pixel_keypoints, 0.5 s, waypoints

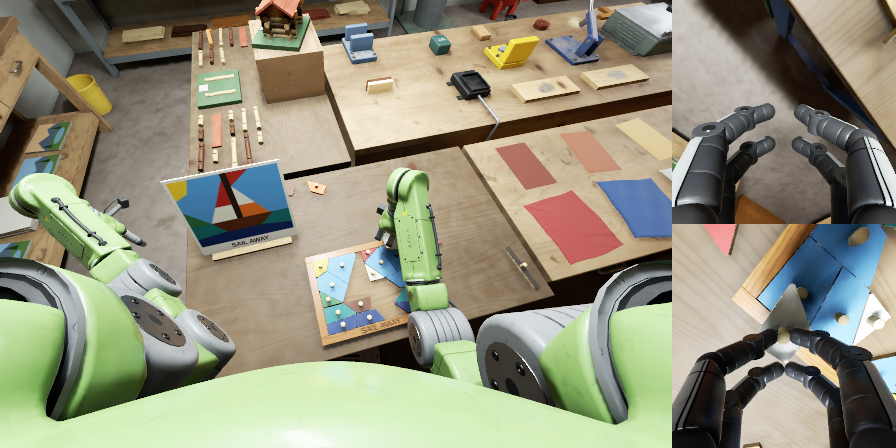R 161 35 786, 0 46 89, -51 76 -40, 9, tips 18 -12 146, 18 13 145, -18 8 144, -18 -8 144. L -588 63 732, 0 47 88, 87 44 -23, 17, tips 18 17 146, 18 -16 146, -18 -16 146, -18 16 146. Base. Head 0 62. Camera 786, 0 -47 -88

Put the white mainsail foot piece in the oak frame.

R542530441539555441532554456t500503499i500495498m500500500r500500500 L263502500303536498292525501t500500500i500500500m500501500r500500500 B500500500 E501499
